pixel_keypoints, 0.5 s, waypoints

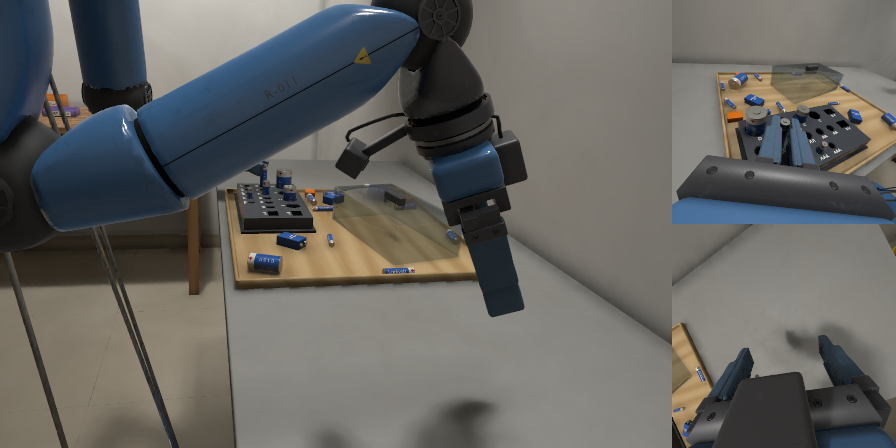R 139 38 484, 35 86 38, -7 43 -90, 94. L -159 -119 1121, 90 41 -15, -29 29 -91, 13. Base. Camera 1121, 7 -94 -32

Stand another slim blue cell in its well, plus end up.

R619380500 L374385503422419507426416497 B500500500
